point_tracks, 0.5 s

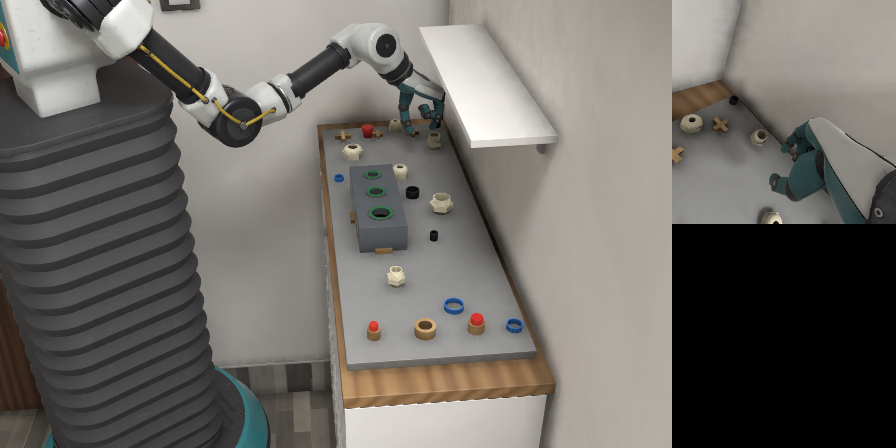R 177 -202 1606, 3 84 54, 95 -19 24, 21, tips 15 21 124, 16 72 125, 6 44 74, -10 40 66, -21 39 59. Base. Camera 796, -3 -84 -54
0: (422.2, 70.0, 1.541)
1: (411.3, 126.6, 1.601)
2: (429.7, 123.5, 1.611)
3: (0.015, 0.021, 0.124)
4: (0.016, 0.072, 0.125)
5: (0.006, 0.044, 0.074)
6: (-0.010, 0.040, 0.066)
7: (-0.021, 0.039, 0.059)
base: (0.000, 0.000, 0.000)

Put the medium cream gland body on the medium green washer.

0: (436.3, 65.3, 1.591)
1: (425.1, 120.0, 1.652)
2: (443.4, 117.8, 1.658)
3: (0.015, 0.022, 0.124)
4: (0.016, 0.071, 0.125)
5: (0.006, 0.043, 0.074)
6: (-0.010, 0.040, 0.067)
